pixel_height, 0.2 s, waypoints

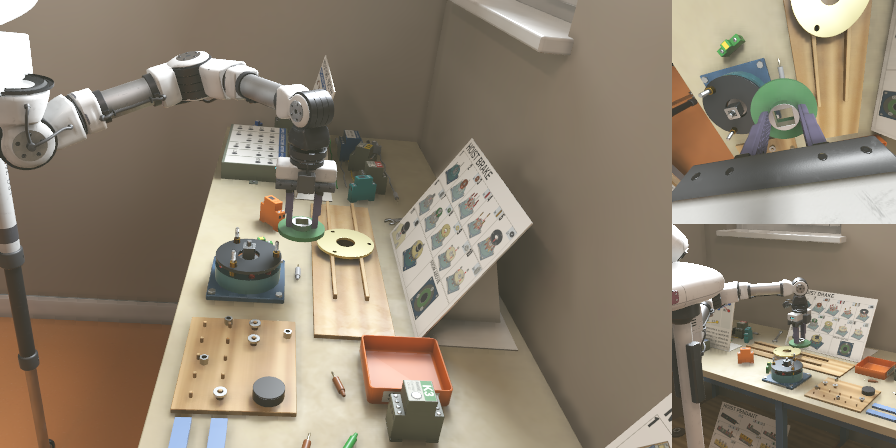R -7 538 1062, 1 100 0, 100 -1 6, 39. Base. Camera 684, 5 45 89, 99 -11 0

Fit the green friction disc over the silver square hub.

R274218145500500501494 B500500500
